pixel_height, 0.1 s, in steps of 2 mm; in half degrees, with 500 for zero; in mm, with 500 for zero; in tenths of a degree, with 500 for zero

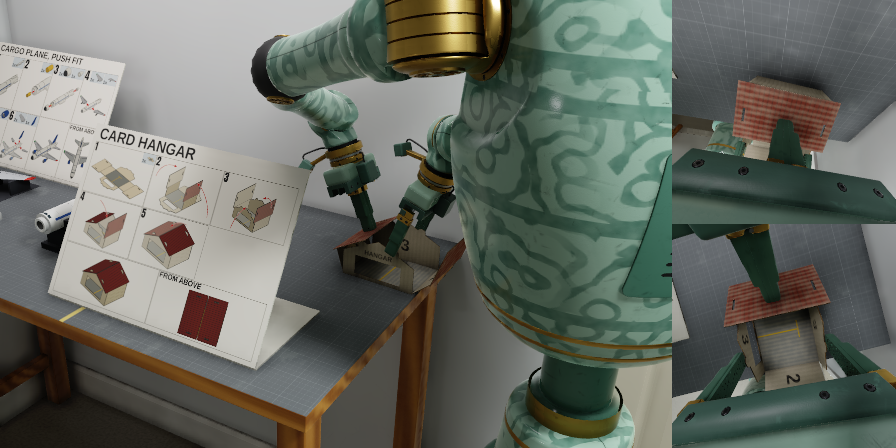R 147 558 1185, -29 94 18, 53 0 85, 110. L 78 557 1228, 35 91 -22, 53 0 84, 0. Base. Camera 1460, 1 41 91, 100 -3 0

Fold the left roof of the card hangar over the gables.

R407235450500501500500 L355227444500500500500 B500500500
